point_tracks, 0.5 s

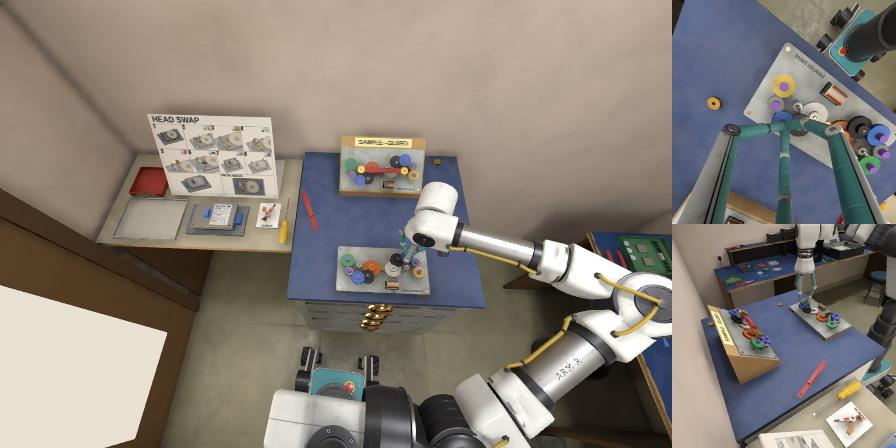R 225 93 899, 0 48 88, -100 3 -1, 0, tips 0 -4 199, 5 3 199, -4 3 200. Base. Camera 908, 0 -48 -88
0: (416.8, 236.1, 0.793)
1: (410.5, 252.9, 0.899)
2: (404.1, 253.1, 0.899)
3: (0.000, -0.004, 0.199)
4: (0.005, 0.003, 0.199)
5: (-0.004, 0.003, 0.200)
base: (0.000, 0.000, 0.000)

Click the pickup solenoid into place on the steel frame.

0: (403.4, 261.9, 0.760)
1: (400.0, 276.1, 0.865)
2: (390.3, 276.4, 0.865)
3: (0.000, 0.009, 0.194)
4: (-0.009, -0.005, 0.193)
5: (0.012, -0.007, 0.193)
